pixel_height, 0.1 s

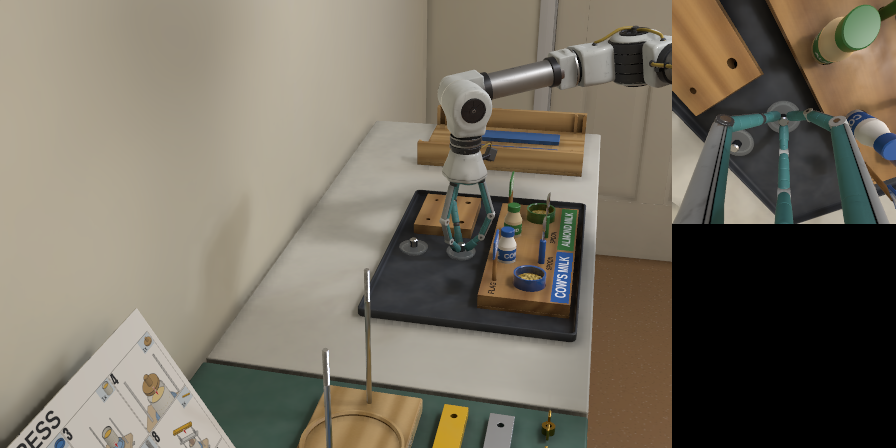R 224 808 1553, 0 100 0, 24 0 -97, 12, tips 0 -13 199, 10 5 199, -11 6 199. Base. Camera 836, -1 44 90, 100 3 0

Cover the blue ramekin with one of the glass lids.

R461243028500500500488t500506498i492496497m508496497 B500500500
